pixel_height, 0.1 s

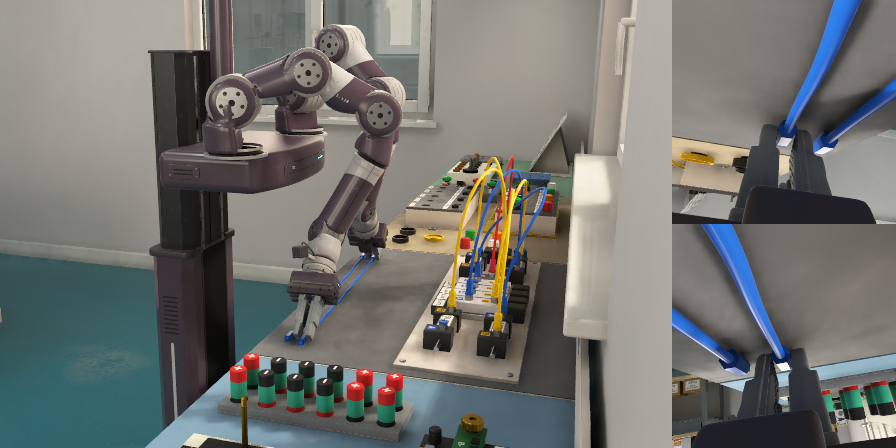R -60 539 1342, -19 70 -69, 96 -1 -28, 12. L 103 538 1905, 20 71 67, -96 0 28, 12. Base. Camera 559, 0 23 97, 100 0 0

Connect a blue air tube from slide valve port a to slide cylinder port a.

R304325033507502501488 L373248033495498505488 B500500500
